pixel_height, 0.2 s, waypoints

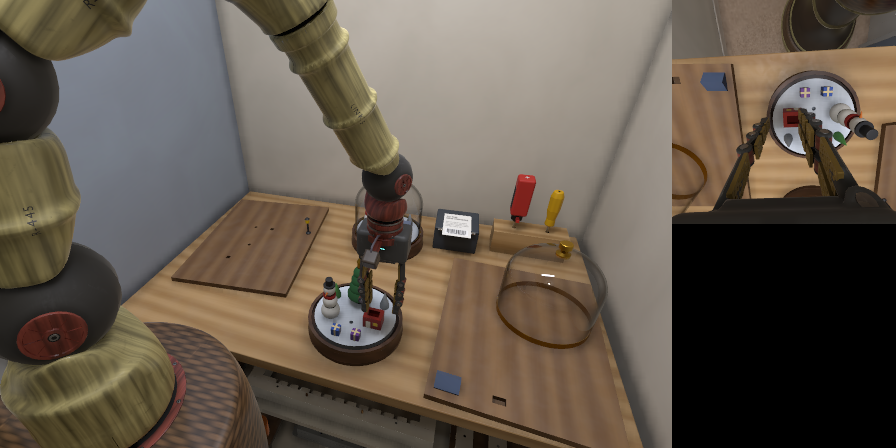R 73 545 556, 0 100 0, -94 0 34, 47. Base. Camera 668, -2 54 84, 100 3 0

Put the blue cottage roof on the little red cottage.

R400305139499502500512 B500500500
